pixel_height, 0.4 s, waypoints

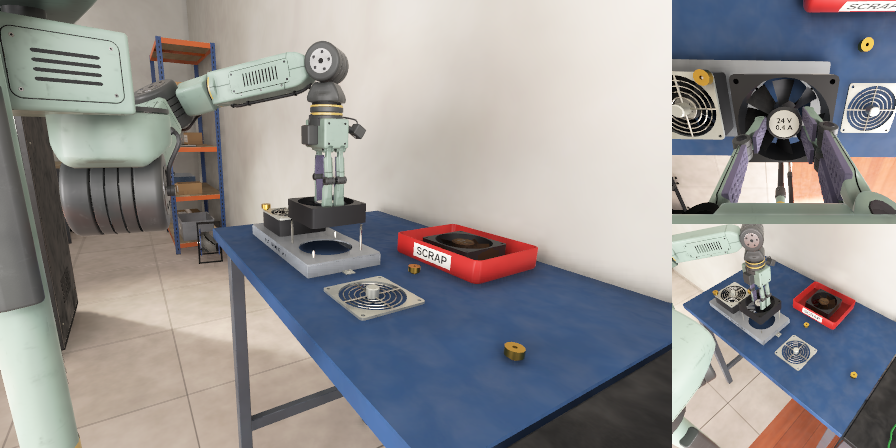R -19 121 734, 0 100 0, 49 0 -87, 45. Base. Camera 255, 0 24 97, 100 -1 0

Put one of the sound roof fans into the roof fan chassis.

R325196131500500500491 B500500500
